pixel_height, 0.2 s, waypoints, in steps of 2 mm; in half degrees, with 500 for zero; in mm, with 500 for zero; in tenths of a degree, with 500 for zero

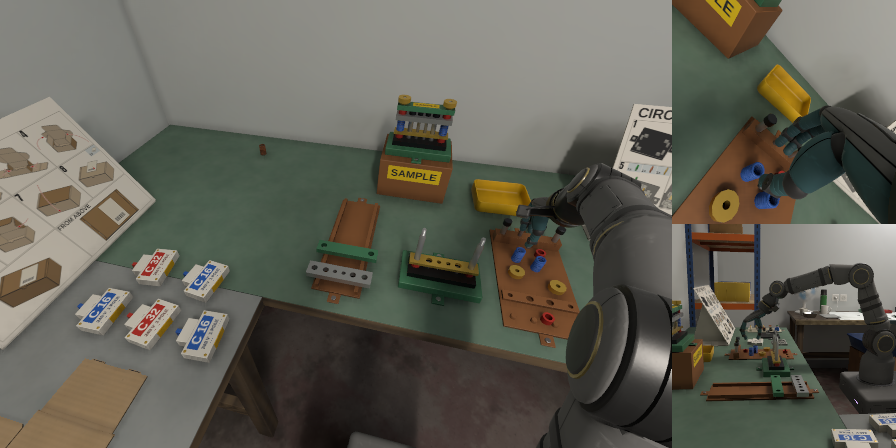R 387 460 454, 0 100 0, 31 0 95, 35, tips 13 15 104, 18 63 106, 3 63 105. Base. Camera 1345, 0 69 73, 100 0 0

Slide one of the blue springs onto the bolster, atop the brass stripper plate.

R525241431501501500501t500499500i500500500m500500500 B500500500
